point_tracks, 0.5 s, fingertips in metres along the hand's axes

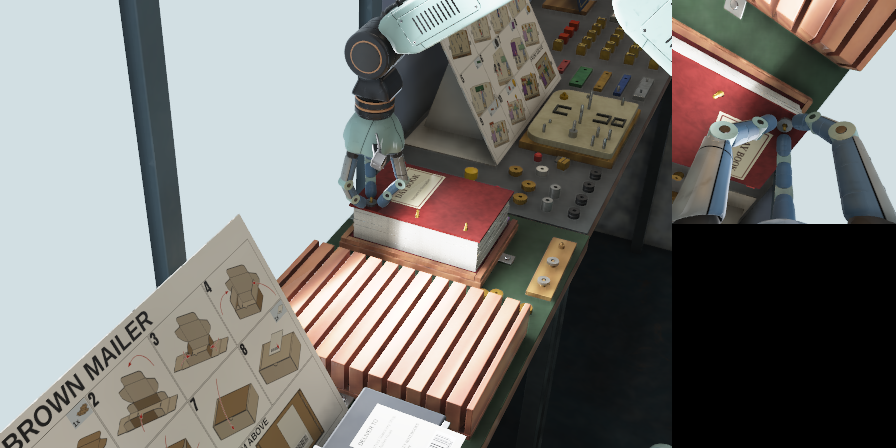R 57 -44 1497, -1 83 56, -89 -26 38, 20, tips 0 -18 146, 17 10 146, -14 8 146. Base. Camera 894, 0 -83 -56
0: (372.9, 127.8, 1.430)
1: (382.3, 198.1, 1.489)
2: (359.5, 191.8, 1.504)
3 thumb: (0.000, -0.018, 0.146)
4 index: (0.017, 0.010, 0.146)
5 middle: (-0.014, 0.008, 0.146)
base: (0.000, 0.000, 0.000)

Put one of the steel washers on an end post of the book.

0: (378.1, 117.2, 1.417)
1: (388.2, 188.8, 1.476)
2: (363.5, 182.1, 1.492)
3 thumb: (0.000, -0.019, 0.146)
4 index: (0.017, 0.010, 0.147)
5 middle: (-0.017, 0.010, 0.146)
